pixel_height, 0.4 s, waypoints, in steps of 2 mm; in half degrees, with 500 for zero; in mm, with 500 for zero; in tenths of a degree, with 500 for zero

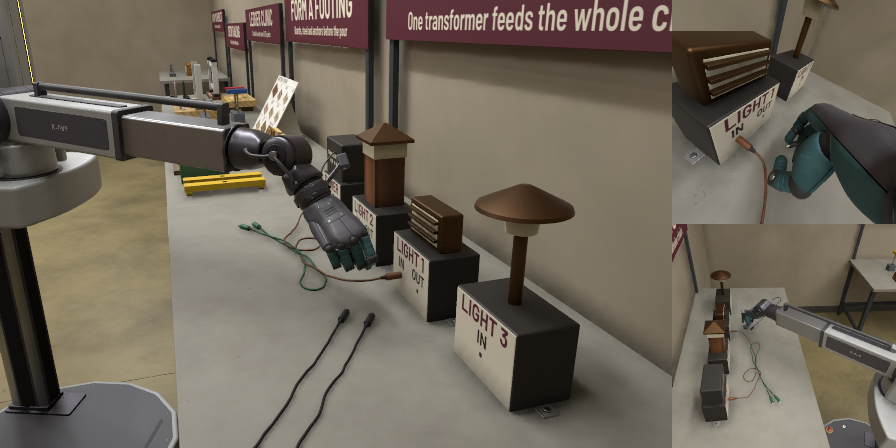R 39 391 903, 30 94 17, 46 1 -89, 7, tips 17 29 104, 18 67 105, 6 36 86, -8 31 78, -18 32 70. Base. Camera 1309, -1 33 95, 100 2 0

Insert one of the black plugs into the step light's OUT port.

R341290450506444504499t500499500i500500500m500500500r500500500l501501500 B500500500
